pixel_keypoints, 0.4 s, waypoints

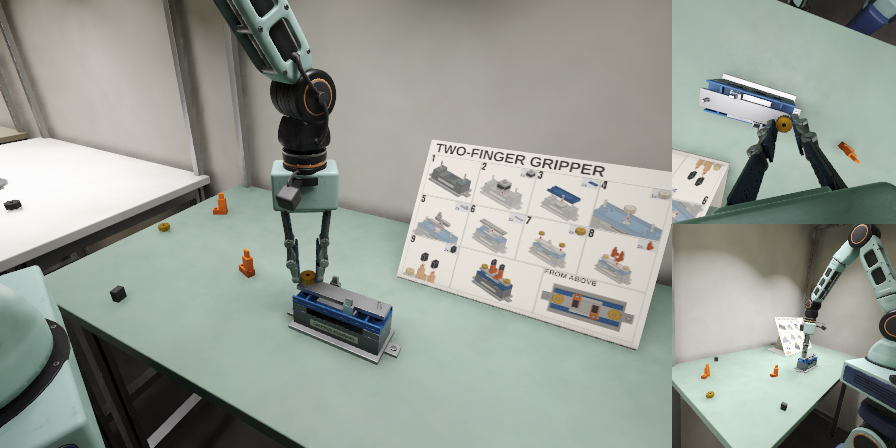R -48 75 602, -2 88 47, -100 2 -8, 26. Base. Camera 460, 1 -88 -47

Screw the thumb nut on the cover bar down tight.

R469470499488565500454567499
